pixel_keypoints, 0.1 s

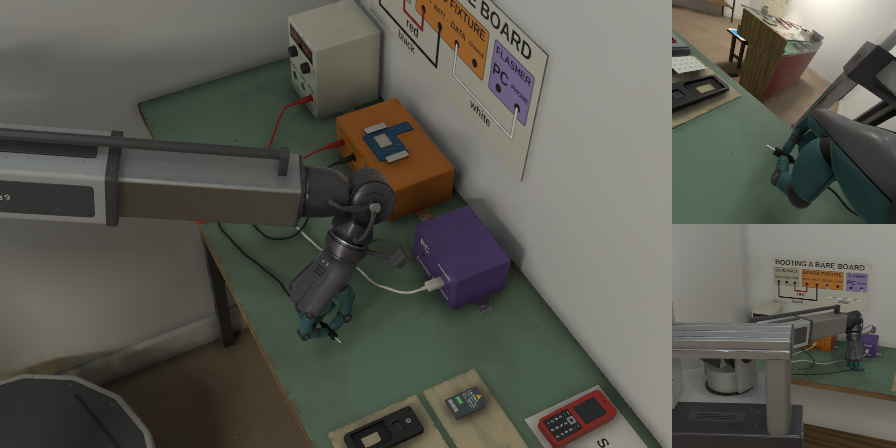R -12 166 1340, 11 74 66, -81 45 -37, 0, tips 18 37 104, 19 57 103, 7 32 72, -8 28 65, -17 31 57. Camera 1994, -1 -66 -75

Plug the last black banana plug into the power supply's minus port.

R478566504495642505483654503t501510493i502489493m500500499r500500498l500500501
